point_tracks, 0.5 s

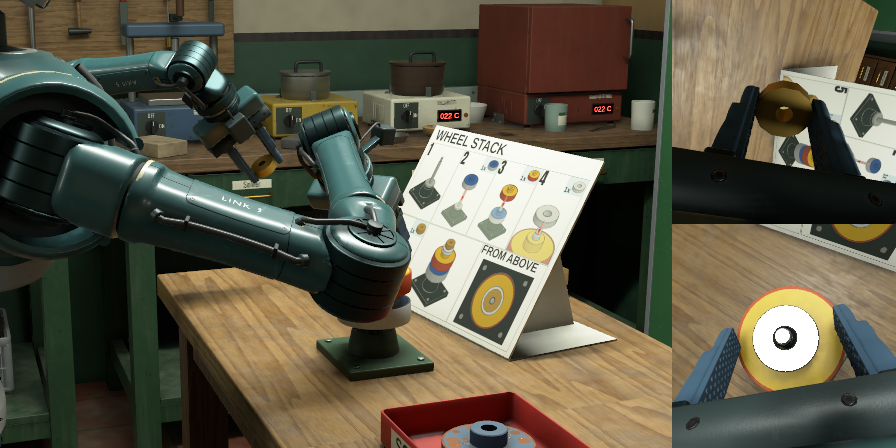R 52 30 1458, 28 66 70, 89 10 -45, 76. L -117 -94 1747, 48 68 56, 77 -63 12, 40. Base. Camera 513, 0 -98 -22
0: (349.1, 184.6, 1.374)
1: (341.6, 241.8, 1.480)
2: (406.7, 249.5, 1.436)
10: (222.4, 108.9, 1.680)
11: (276.8, 152.4, 1.750)
12: (247.8, 175.9, 1.743)
base: (0.000, 0.000, 0.000)

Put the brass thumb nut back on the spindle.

0: (345.2, 160.0, 1.325)
1: (345.9, 220.9, 1.431)
2: (408.9, 230.4, 1.377)
10: (231.4, 108.8, 1.658)
11: (274.2, 163.1, 1.725)
12: (264.1, 170.8, 1.722)
